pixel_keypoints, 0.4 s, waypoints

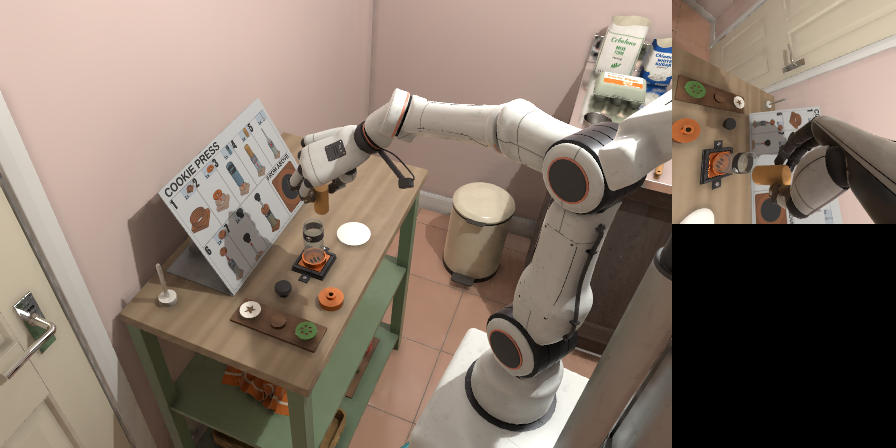R -34 -75 1299, -14 30 94, -95 22 -21, 27, tips 22 41 176, 33 90 178, 8 89 177, -14 61 79, -31 59 72. Base. Camera 1057, 0 -73 -68

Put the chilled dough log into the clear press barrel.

R485425492484454491470459493t500504499i499497499m500500500r499500501l501500502 B500500500
